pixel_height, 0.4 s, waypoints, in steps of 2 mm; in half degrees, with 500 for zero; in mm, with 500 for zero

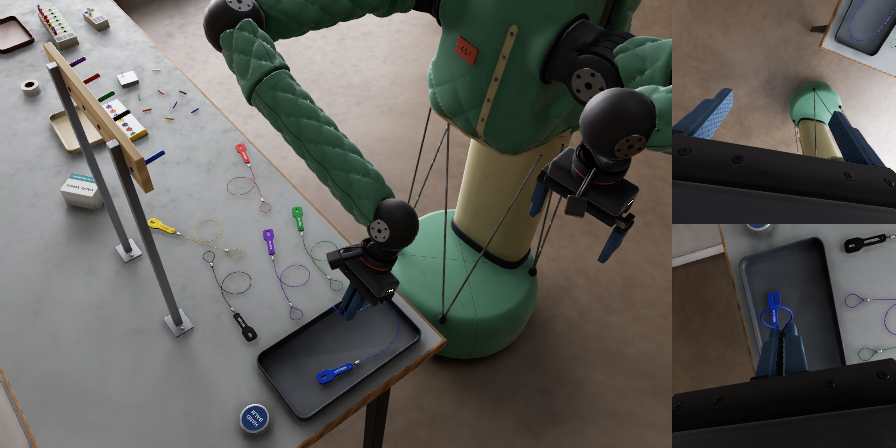R 20 1012 632, -36 90 -26, -60 -1 80, 5. L 347 736 600, 0 100 0, -68 0 73, 110. Camera 1967, 0 77 64, 100 0 0

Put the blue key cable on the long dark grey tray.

R322336435518500475495 L569229615500500500500
